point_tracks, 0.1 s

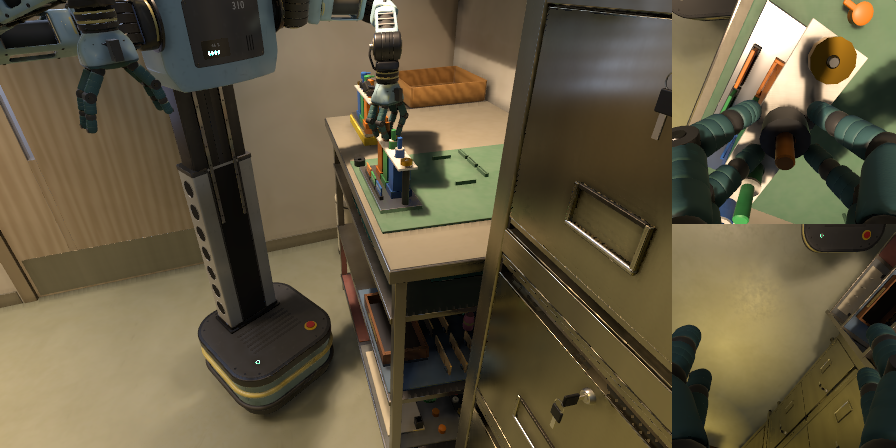R -367 -194 729, 6 85 52, 73 -39 56, 112, tips 19 -66 131, 19 66 131, -19 66 131, -19 -66 131. L 143 -257 1151, 6 85 52, 77 -37 51, 31, tips 18 24 131, 19 -24 131, -19 -23 131, -19 23 131. Base. Camera 1402, -6 -85 -52
0: (102.4, 38.6, 0.666)
1: (86.4, 122.1, 0.692)
2: (162.2, 103.8, 0.766)
3: (0.019, -0.066, 0.131)
4: (0.019, 0.066, 0.131)
5: (-0.019, 0.066, 0.131)
6: (-0.019, -0.066, 0.131)
10: (386.3, 86.3, 1.089)
11: (392.8, 128.1, 1.164)
12: (379.8, 132.8, 1.138)
13: (0.018, 0.024, 0.131)
14: (0.019, -0.024, 0.131)
15: (-0.019, -0.023, 0.131)
16: (-0.019, 0.023, 0.131)
base: (0.000, 0.000, 0.000)

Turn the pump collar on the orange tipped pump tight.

0: (102.4, 38.6, 0.666)
1: (86.4, 122.1, 0.692)
2: (162.3, 103.8, 0.766)
10: (386.4, 86.2, 1.089)
11: (392.8, 128.0, 1.164)
12: (379.8, 132.8, 1.138)
